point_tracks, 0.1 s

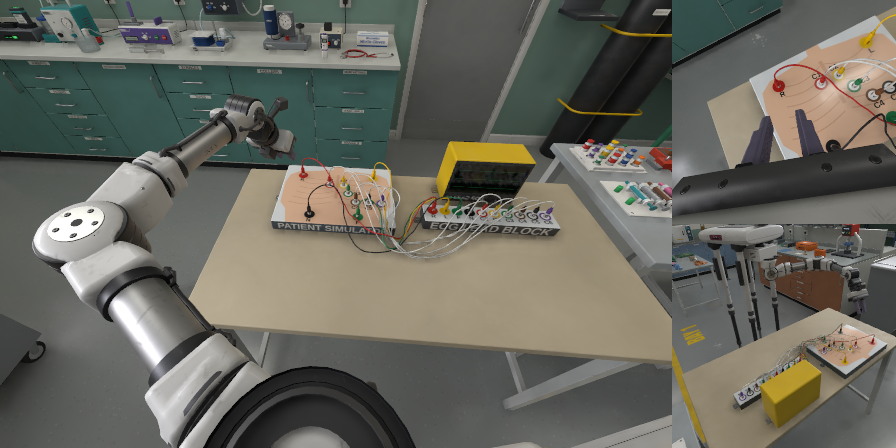R -144 -200 787, 20 14 97, 94 23 -23, 30. Base. Camera 1465, 0 -68 -74
0: (266.5, 134.6, 0.671)
1: (277.4, 152.1, 0.793)
2: (292.9, 155.1, 0.781)
base: (0.000, 0.000, 0.000)

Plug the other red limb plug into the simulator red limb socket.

0: (264.6, 132.6, 0.656)
1: (271.0, 149.9, 0.782)
2: (297.3, 154.8, 0.763)
